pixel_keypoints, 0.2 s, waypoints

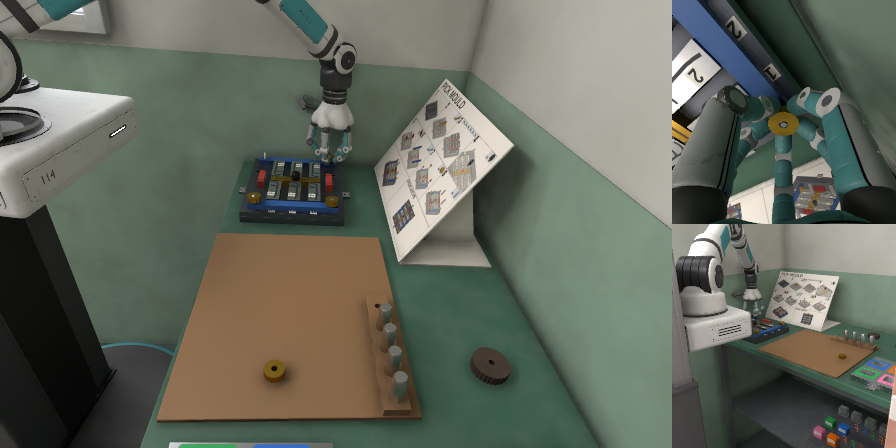R -17 -180 1057, -8 83 56, 100 6 6, 23, tips 0 -20 145, 18 -7 145, 11 16 145, -12 15 145, -19 -6 146. Base. Camera 502, 8 -82 -56

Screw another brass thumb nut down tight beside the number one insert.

R496332499488397500498398499t500510495i486507491m491488492r507488493l517503491 B500500500
